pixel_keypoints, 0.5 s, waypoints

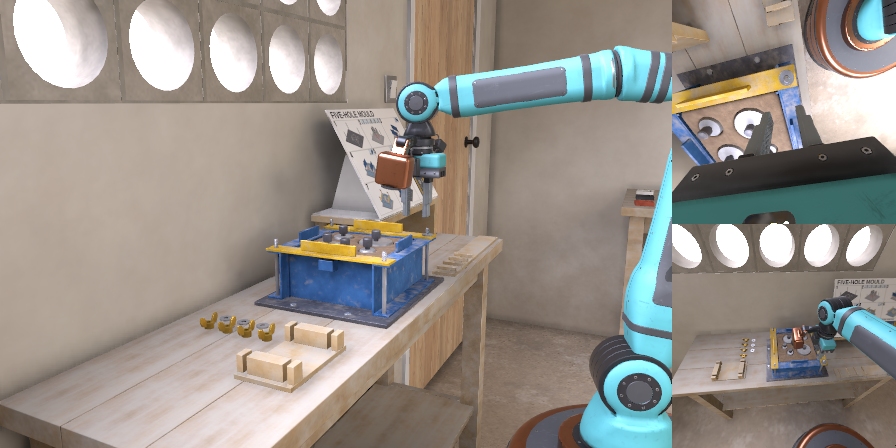R 170 -29 1244, 1 98 19, 88 8 -46, 33. Camera 385, -1 -98 -20

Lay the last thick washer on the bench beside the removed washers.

R591422528579501528601505529
